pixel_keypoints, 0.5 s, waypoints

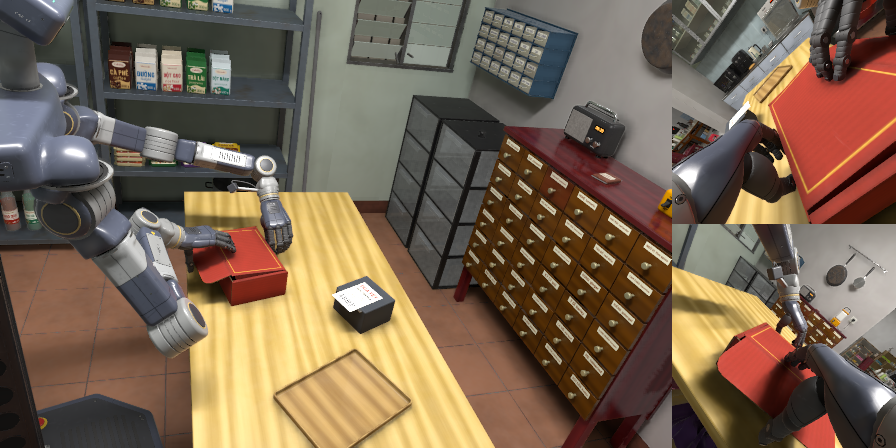R -343 89 1367, 15 71 69, 77 -52 36, 96, tips 15 -12 123, 21 106 124, 4 106 125, -12 107 122, -28 104 102. L -191 70 1497, -3 92 40, -41 -38 83, 30, tips 15 -25 124, 21 -69 126, 4 -69 125, -13 -69 122, -27 -72 109. Base. Camera 1727, 15 -85 -51

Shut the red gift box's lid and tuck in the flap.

R364497503358561500396529503t500500500i500499500m500499500r500500500l500500500 L433478498432528501438540496t500500500i500499499m500500501r500500500l500500500 B500500500
